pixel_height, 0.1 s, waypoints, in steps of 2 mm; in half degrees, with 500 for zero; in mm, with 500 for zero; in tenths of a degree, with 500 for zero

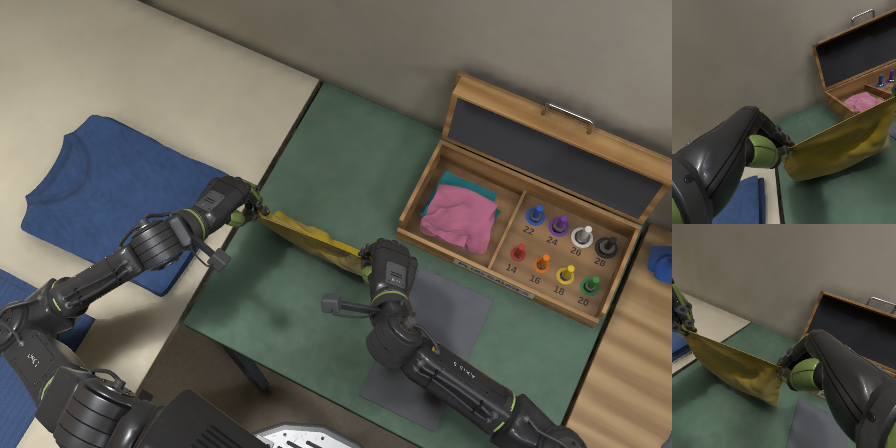R -8 1335 431, -32 88 36, 35 -24 91, 0, tips 14 46 123, 22 52 126, 4 49 126, -13 47 121, -27 49 109. L -190 1340 522, 42 90 13, -40 31 -86, 0, tips 14 -43 124, 22 -49 125, 3 -49 126, -13 -46 122, -28 -49 109. Base. Camera 2371, -4 94 35, 100 4 0

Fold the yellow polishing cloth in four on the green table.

R360270514500500500500t505532481i497477489m501488493r500500500l499500500 L254222511500501499500t506464480i496521490m502512493r500499500l500499500 B500500500
